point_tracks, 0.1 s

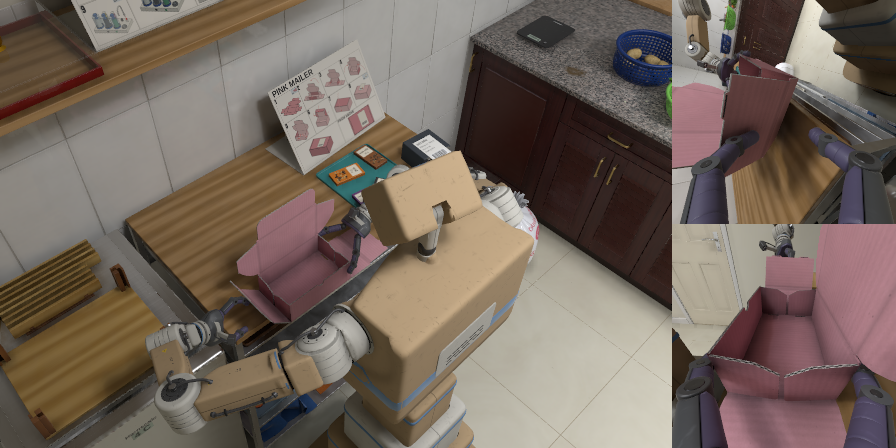R -16 88 1837, -66 73 -15, -70 -53 48, 126, tips 0 -81 142, 0 80 143. L -242 244 1675, 57 -13 81, -9 97 22, 57, tips 0 37 146, 0 -37 147. Base. Camera 1484, 0 -67 -75
0: (356.6, 222.9, 1.855)
1: (347.2, 267.6, 1.802)
2: (312.1, 239.5, 1.872)
3: (0.000, -0.081, 0.142)
4: (0.000, 0.080, 0.143)
10: (209.9, 327.9, 1.578)
11: (242.4, 329.4, 1.684)
12: (244.0, 301.9, 1.667)
13: (0.000, 0.037, 0.146)
14: (0.000, -0.037, 0.147)
base: (0.000, 0.000, 0.000)

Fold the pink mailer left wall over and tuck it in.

0: (356.7, 223.3, 1.856)
1: (347.1, 268.0, 1.803)
2: (312.1, 239.8, 1.872)
3: (0.000, -0.077, 0.144)
4: (0.000, 0.076, 0.145)
10: (211.7, 320.3, 1.577)
11: (241.7, 323.8, 1.685)
12: (247.5, 297.3, 1.665)
